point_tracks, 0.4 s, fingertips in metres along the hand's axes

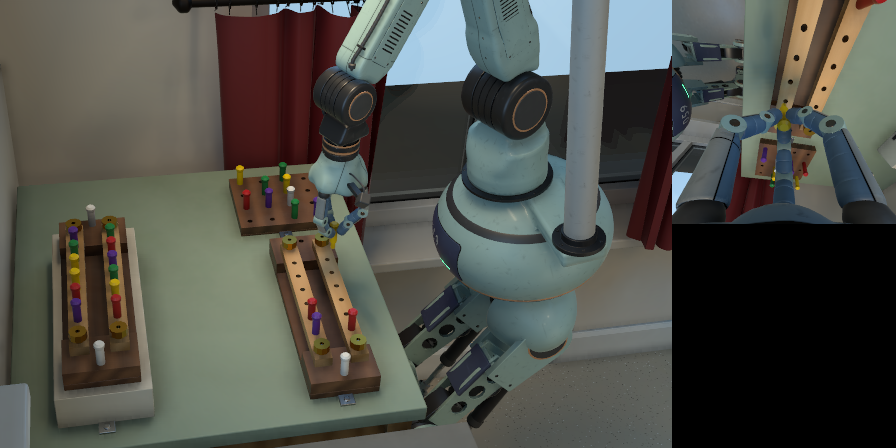R -3 5 1741, -6 80 60, -99 -10 3, 7, tips 0 -11 146, 10 5 146, -10 6 146. Base. Camera 1155, 5 -81 -59
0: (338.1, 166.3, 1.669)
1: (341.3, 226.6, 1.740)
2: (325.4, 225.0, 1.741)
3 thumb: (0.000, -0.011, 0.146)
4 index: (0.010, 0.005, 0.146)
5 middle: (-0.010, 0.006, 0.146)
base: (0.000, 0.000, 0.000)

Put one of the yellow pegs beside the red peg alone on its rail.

0: (349.2, 201.6, 1.590)
1: (350.3, 263.3, 1.661)
2: (337.8, 262.3, 1.662)
3 thumb: (0.000, 0.000, 0.140)
4 index: (-0.005, -0.003, 0.137)
5 middle: (0.005, -0.002, 0.137)
